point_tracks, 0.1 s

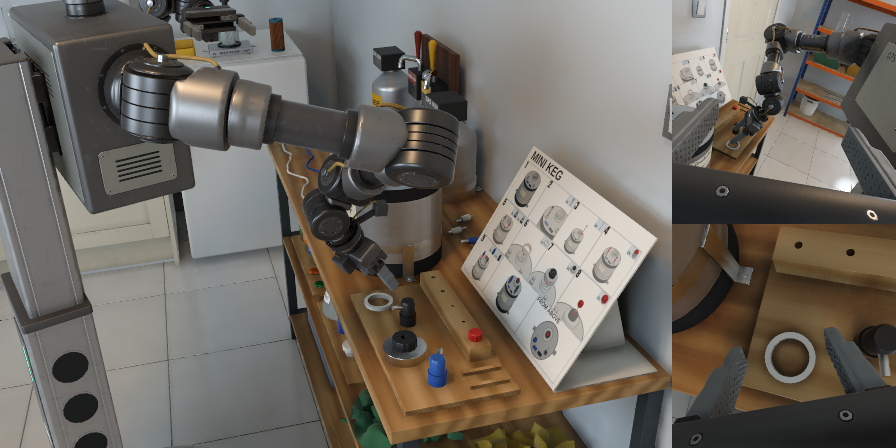R 83 100 1477, 49 57 66, 60 33 -73, 70. L -234 -405 1603, 48 47 -74, -88 20 -44, 110. Camera 833, -5 -89 -45
0: (348.4, 240.5, 1.398)
1: (363.1, 266.2, 1.510)
2: (392.9, 283.6, 1.445)
10: (203.9, 15.9, 1.692)
11: (194.4, 33.8, 1.575)
12: (252.4, 28.5, 1.632)

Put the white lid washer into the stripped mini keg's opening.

0: (348.5, 254.0, 1.410)
1: (363.2, 278.4, 1.522)
2: (392.7, 296.2, 1.457)
10: (204.0, 15.8, 1.692)
11: (194.5, 33.8, 1.575)
12: (252.5, 28.5, 1.632)
